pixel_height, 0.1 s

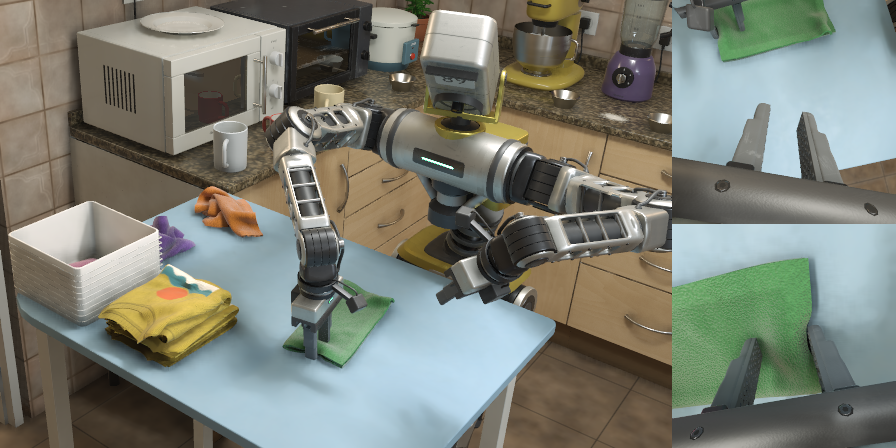R 21 890 1265, 5 99 10, -42 11 -90, 42. L 230 716 1173, -36 77 53, 83 0 56, 26. Base. Camera 906, 3 46 89, 100 -6 0

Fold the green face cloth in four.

R318343011502500499497 L451293189 B500500500
